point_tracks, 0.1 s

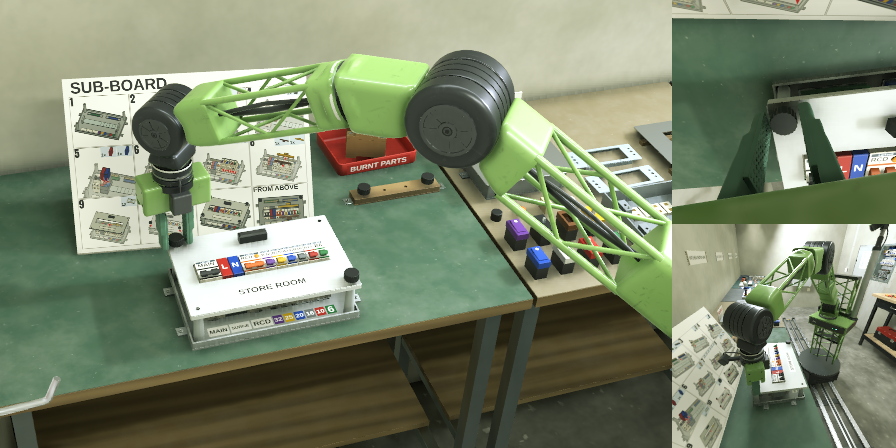R -266 33 1712, -5 79 61, 89 -24 38, 30. Base. Camera 1165, 5 -79 -61
0: (172.0, 184.2, 1.638)
1: (160.7, 246.7, 1.702)
2: (189.5, 239.3, 1.721)
base: (0.000, 0.000, 0.000)

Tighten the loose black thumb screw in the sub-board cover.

0: (172.1, 184.7, 1.638)
1: (163.2, 249.6, 1.697)
2: (187.0, 236.7, 1.727)
